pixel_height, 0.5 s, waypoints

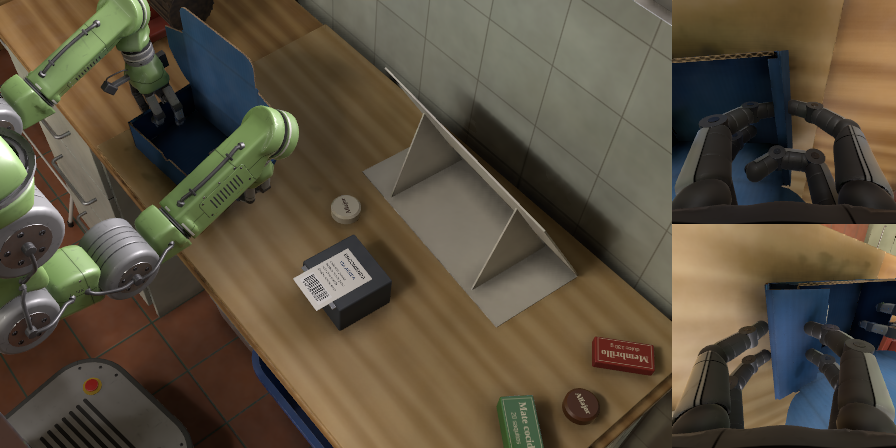R -193 1215 969, -33 88 34, -61 -47 64, 39, tips 21 -24 147, 18 30 147, -18 34 147, -18 -25 148. L -361 1239 1155, 10 99 -6, -62 10 78, 4, tips 19 9 139, 18 -11 135, -18 -41 146, -18 -23 92. Base. Camera 1298, 0 82 58, 100 0 0

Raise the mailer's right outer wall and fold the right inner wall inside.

R256196074505500504498t497500500i500498500m500499499r500500499 L160118045498500502496t497500495i500515491m500500500r500505511 B500500500
